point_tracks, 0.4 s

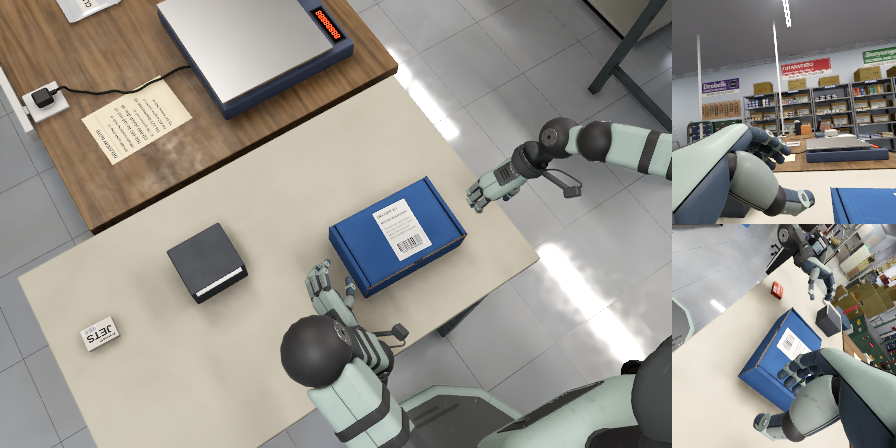R 307 -43 1169, 7 34 94, -94 34 -5, 45, tips 13 11 104, 18 68 105, 3 68 105, -10 68 102. L 2 93 1109, 7 -64 77, 75 54 38, 45, tips 12 -11 105, 18 -68 105, 4 -68 105, -11 -69 102. Base. Camera 1210, 3 -37 -93
0: (503.6, 176.1, 1.056)
1: (507.0, 195.5, 1.170)
2: (476.4, 206.8, 1.167)
3: (0.013, 0.011, 0.104)
4: (0.018, 0.068, 0.105)
5: (0.003, 0.068, 0.105)
6: (-0.010, 0.068, 0.102)
10: (330.9, 322.3, 1.018)
11: (348.8, 281.7, 1.122)
12: (322.8, 263.9, 1.097)
13: (0.012, -0.011, 0.105)
14: (0.018, -0.068, 0.105)
15: (0.004, -0.068, 0.105)
16: (-0.011, -0.069, 0.102)
base: (0.000, 0.000, 0.000)

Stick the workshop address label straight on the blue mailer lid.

done
